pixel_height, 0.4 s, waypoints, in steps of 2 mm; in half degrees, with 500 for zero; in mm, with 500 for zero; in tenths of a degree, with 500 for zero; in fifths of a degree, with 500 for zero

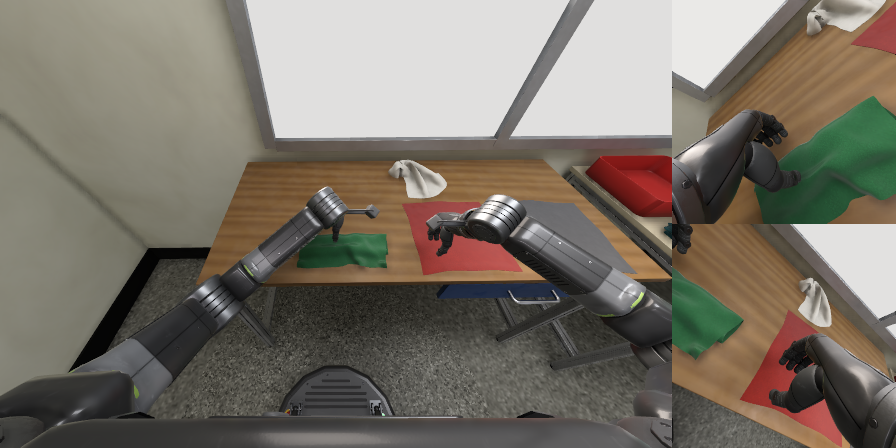R 281 512 369, 0 100 -8, -1 8 100, 41, tips 15 19 125, 21 75 125, 4 74 125, -12 75 122, -28 77 109. L -1 538 445, 0 100 0, -3 0 -100, 54, tips 15 -11 125, 21 -83 125, 4 -78 125, -13 -81 122, -27 -86 110. Base. Head 0 49. Camera 1445, 0 76 65, 100 0 0

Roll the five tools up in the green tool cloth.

R436243466500500500501t500500500i500501500m500499501r500499500l500500500 L293227464501505499535t500517500i500484500m500479500r500481500l499486495 B500500500
